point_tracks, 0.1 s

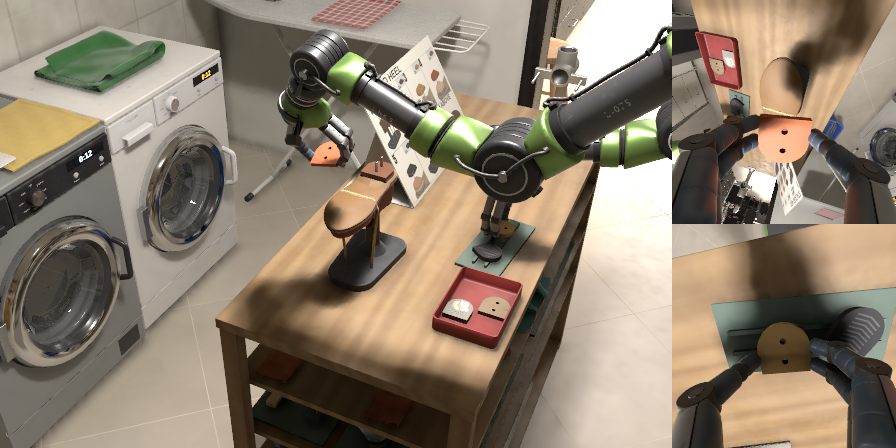R 362 -3 1706, 0 82 57, -54 48 -69, 51, tips 0 -34 145, 12 35 147, -12 35 147. L -18 -128 1404, 32 61 72, -89 -6 44, 50, tips 0 34 146, 12 -33 146, -12 -33 146. Base. Camera 1019, -1 -82 -57
0: (504.1, 175.7, 1.637)
1: (503.4, 214.1, 1.731)
2: (490.9, 229.5, 1.681)
3: (0.000, -0.034, 0.145)
4: (0.012, 0.035, 0.147)
5: (-0.012, 0.035, 0.147)
10: (302.5, 106.3, 1.317)
11: (308.5, 153.1, 1.419)
12: (342.1, 154.0, 1.388)
13: (0.000, 0.034, 0.146)
14: (0.012, -0.033, 0.146)
15: (-0.012, -0.033, 0.146)
base: (0.000, 0.000, 0.000)

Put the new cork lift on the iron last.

0: (497.2, 158.1, 1.609)
1: (494.3, 199.3, 1.698)
2: (486.7, 212.1, 1.657)
3: (0.000, -0.023, 0.143)
4: (0.012, 0.026, 0.145)
5: (-0.012, 0.026, 0.146)
10: (302.7, 106.2, 1.317)
11: (312.2, 153.1, 1.416)
12: (338.6, 153.8, 1.392)
13: (0.000, 0.023, 0.144)
14: (0.012, -0.024, 0.145)
15: (-0.012, -0.024, 0.145)
